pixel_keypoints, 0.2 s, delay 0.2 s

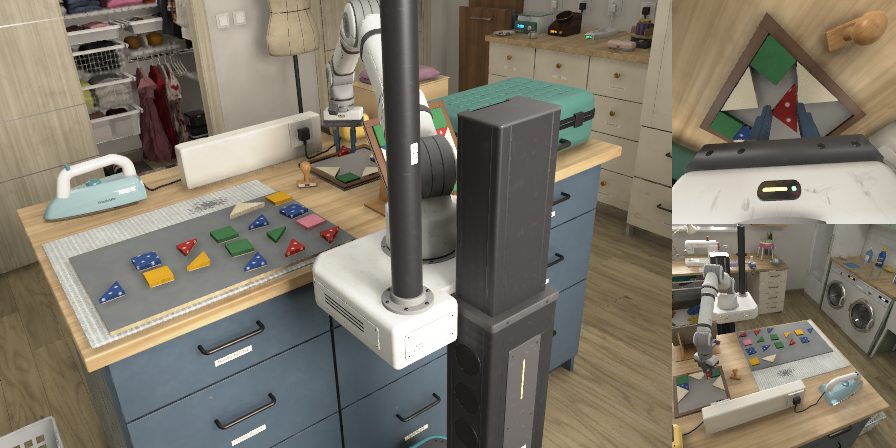R 29 -224 1802, 8 89 44, -98 -2 22, 35. Base. Camera 683, -8 -89 -45

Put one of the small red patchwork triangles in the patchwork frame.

R506330500516389500501389499
